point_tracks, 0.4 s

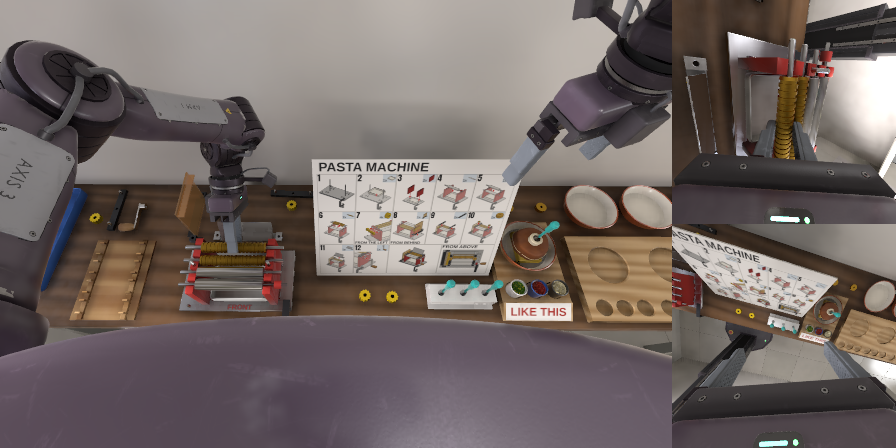R 277 -80 411, 0 45 89, 94 -31 16, 110. L -221 44 706, 0 93 36, 0 36 -93, 23. Base. Head 0 63. Camera 768, 0 -45 -89
0: (629.6, 80.0, 0.304)
1: (509.2, 174.3, 0.400)
2: (594.3, 146.2, 0.421)
10: (227.4, 190.2, 0.663)
11: (230.9, 247.6, 0.686)
12: (236.8, 239.2, 0.726)
base: (0.000, 0.000, 0.000)
head: (-0.001, 1.099)

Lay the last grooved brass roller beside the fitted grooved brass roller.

0: (629.4, 80.0, 0.304)
1: (509.0, 174.3, 0.401)
2: (594.3, 146.1, 0.421)
10: (228.1, 191.7, 0.667)
11: (233.1, 246.4, 0.701)
12: (235.9, 242.5, 0.720)
